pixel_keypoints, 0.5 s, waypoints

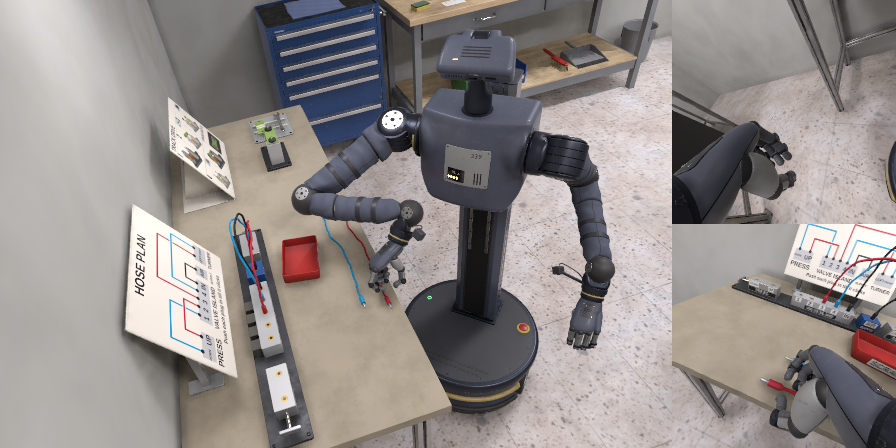R 149 183 1370, 23 92 31, -95 29 -13, 12, tips 18 28 107, 17 66 108, 6 43 74, -10 40 66, -21 39 60. L 688 331 1432, 13 74 66, 49 -63 61, 15, tips 15 -32 124, 21 -62 125, 4 -62 126, -12 -63 122, -28 -65 109. Base. Camera 1936, -13 -74 -66

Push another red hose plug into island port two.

R541554512554609512546613513t500500500i500500500m500500500l500500500 L743630500736660502734678498t500501501i500500500m500500500r500500500l500500500 B500500500
